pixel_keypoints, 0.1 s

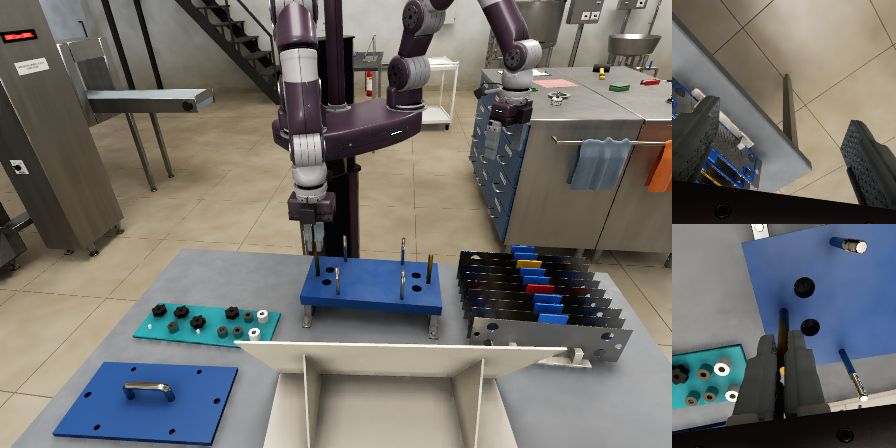R -47 45 861, 4 86 52, 99 5 -16, 9. L 435 -194 982, 4 85 52, 84 -31 44, 94. Base. Camera 651, -4 -85 -52

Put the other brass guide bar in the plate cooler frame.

R475463506474532505483533506 L675317500
